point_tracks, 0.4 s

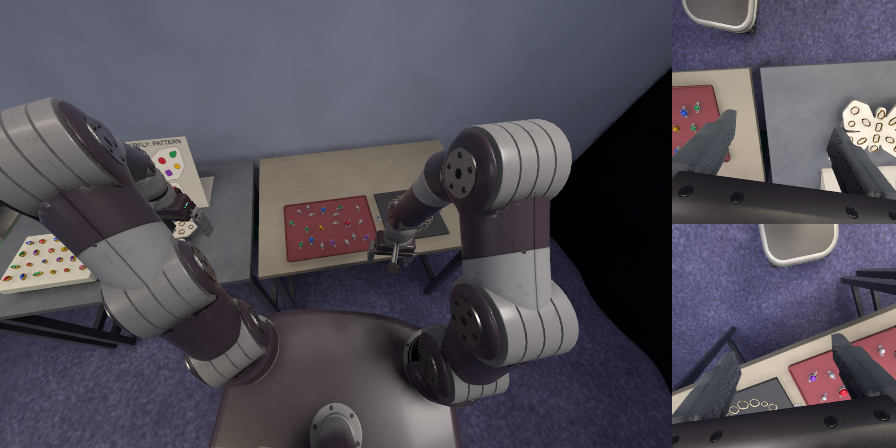R 152 105 710, 0 55 83, -100 -6 4, 94. L -394 13 650, 0 55 83, -100 -6 4, 94. Base. Camera 872, 0 -55 -83
0: (395.3, 238.2, 0.610)
1: (406.5, 260.0, 0.708)
2: (367.3, 257.5, 0.712)
10: (161.6, 199.5, 0.550)
11: (167.7, 226.6, 0.652)
12: (209.0, 229.2, 0.648)
base: (0.000, 0.000, 0.000)

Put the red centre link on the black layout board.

0: (396.7, 238.1, 0.611)
1: (407.5, 259.9, 0.709)
2: (368.5, 257.4, 0.713)
10: (163.2, 198.9, 0.550)
11: (168.9, 226.1, 0.652)
12: (210.4, 228.7, 0.647)
base: (0.036, -0.055, 0.003)
